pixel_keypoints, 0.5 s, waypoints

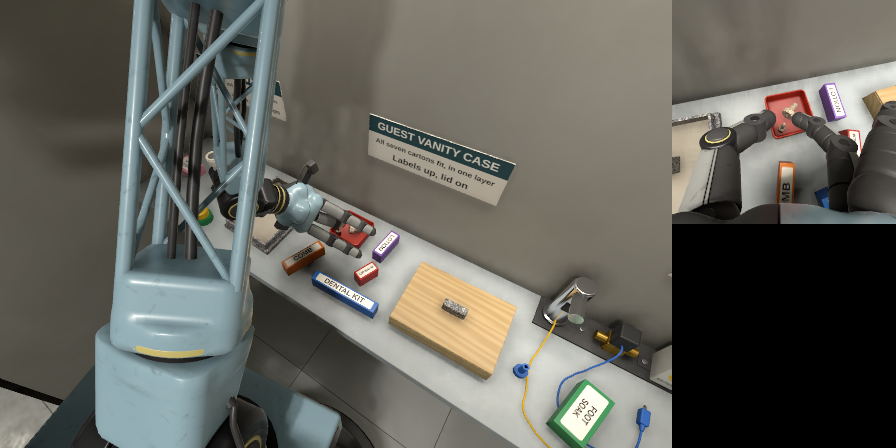R -5 -28 850, 63 12 77, 59 56 -58, 21, tips 0 -23 176, 30 123 159, 0 21 178, -30 125 156. Camera 745, -5 -62 -78

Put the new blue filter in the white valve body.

R464455432473471462492476472t500499500i500502498m500500500r500499501
